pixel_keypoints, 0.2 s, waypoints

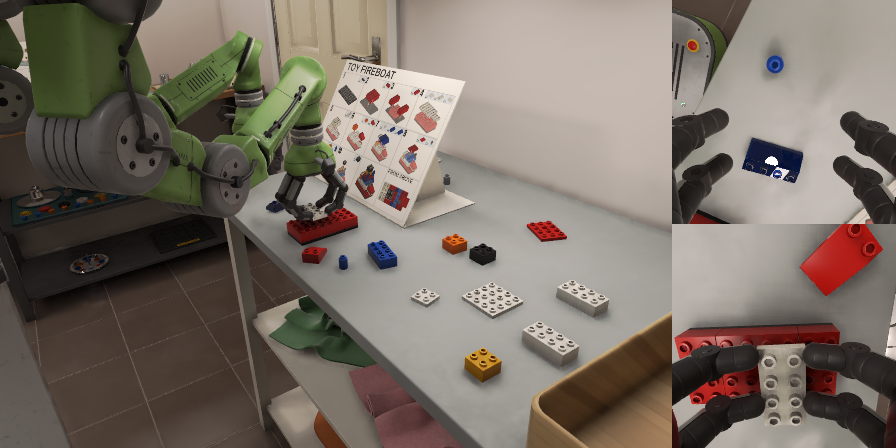R -42 -17 1008, 7 90 43, -87 27 -42, 26, tips 18 -22 130, 18 20 130, -18 20 130, -18 -21 130. L -173 -120 1168, 6 90 44, 46 -41 78, 78, tips 19 47 146, 18 -47 147, -18 -47 146, -18 47 147. Base. Camera 469, -7 -90 -44

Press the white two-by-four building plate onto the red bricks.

R472398501485483498471489504t500503499i500495498m500493497r500507497 L416341500434410498411429502t500500500i500500500m500500500r500500500 B500500500
